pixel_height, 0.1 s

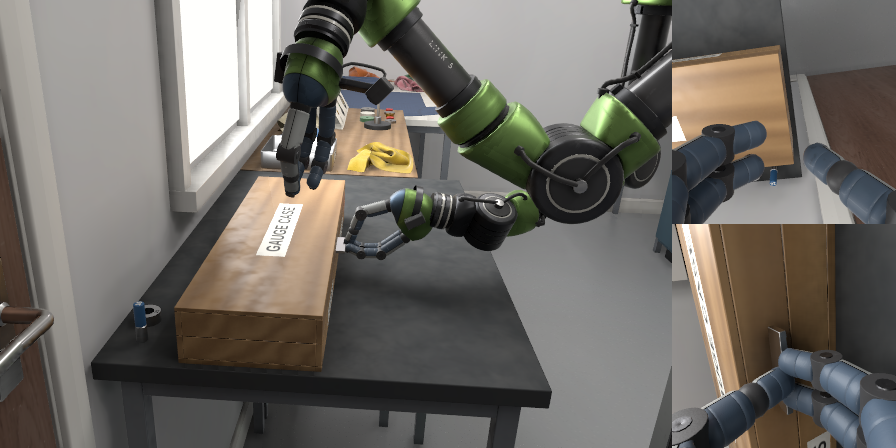R 38 400 940, -87 49 4, 49 87 -3, 0, tips 0 -3 142, 12 6 145, -12 5 145. L -36 198 648, -13 99 3, -28 -1 -96, 23, tips 0 21 145, 12 -19 147, -12 -19 147. Base. Camera 464, 1 36 93, 100 -3 0

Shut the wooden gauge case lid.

R349243059500500500500t500507497i500493497m500492497 L291176268500494500501t500500500i500500500m500500500 B500500500
